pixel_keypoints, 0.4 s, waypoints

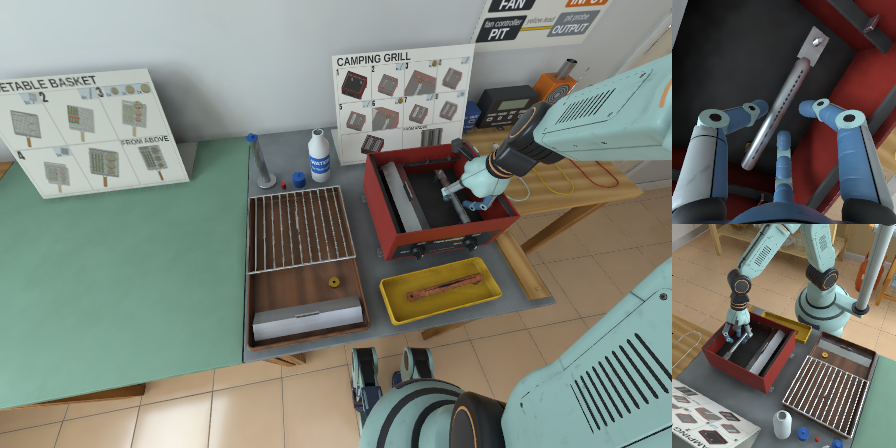R 314 -74 619, -4 26 96, 98 -16 8, 41, tips 0 -29 147, 24 14 147, -24 14 147. Base. Head 0 57. Camera 576, 0 -54 -84

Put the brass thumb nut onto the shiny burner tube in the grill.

R663397371617444394637436396t500505498i495497499m504498499
